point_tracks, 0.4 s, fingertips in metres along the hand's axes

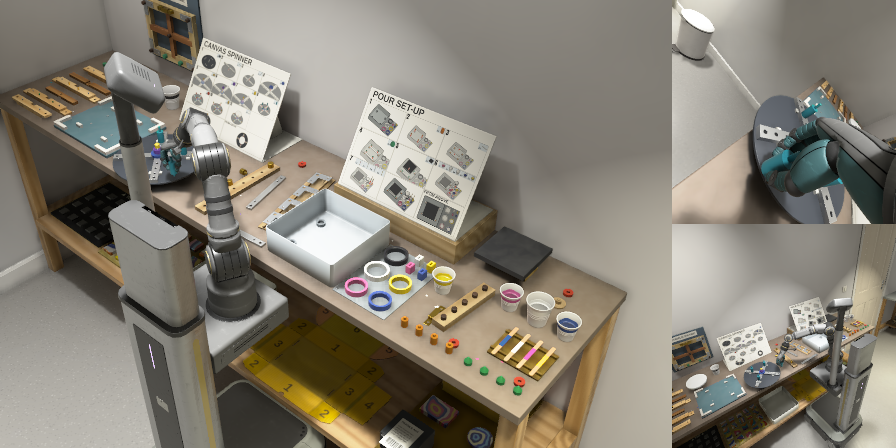R -492 -172 2364, 1 80 61, -83 -33 45, 15, tips 12 27 104, 21 54 105, 6 54 105. Base. Camera 2248, -1 -79 -61
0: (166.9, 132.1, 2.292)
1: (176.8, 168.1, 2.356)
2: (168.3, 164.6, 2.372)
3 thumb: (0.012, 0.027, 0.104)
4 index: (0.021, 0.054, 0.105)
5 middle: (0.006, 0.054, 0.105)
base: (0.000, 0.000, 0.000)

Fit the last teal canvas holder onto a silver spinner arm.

0: (148.9, 123.1, 2.337)
1: (157.4, 157.9, 2.406)
2: (152.8, 155.8, 2.416)
3 thumb: (0.014, 0.039, 0.100)
4 index: (0.020, 0.049, 0.103)
5 middle: (0.005, 0.048, 0.103)
